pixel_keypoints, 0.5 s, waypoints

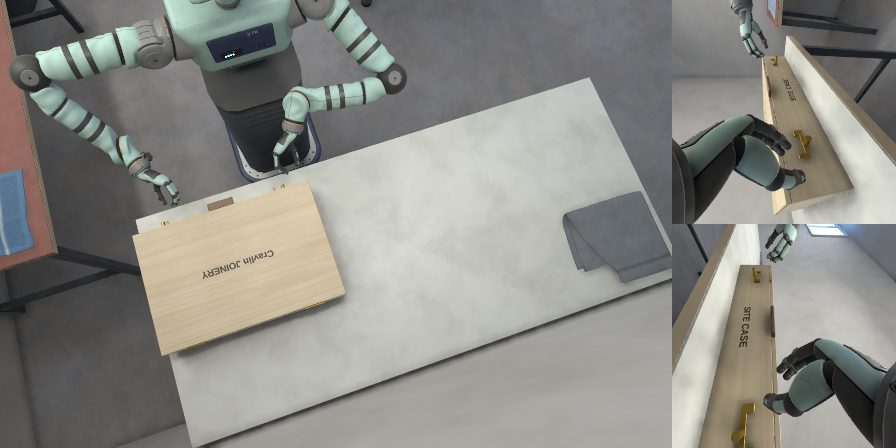R -512 -67 1366, 18 87 46, 89 6 -45, 30, tips 13 18 104, 18 61 105, 4 61 105. L -144 -180 1398, 30 75 59, 81 -53 26, 31, tips 13 -17 105, 17 -61 105, 3 -61 105. Base. Camera 2243, 1 -20 -98

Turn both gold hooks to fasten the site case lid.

R307428527317483510330477527t500500500i500500500m500500500 L430372537449421514435429520t500500500i500500500m500499500 B500500500
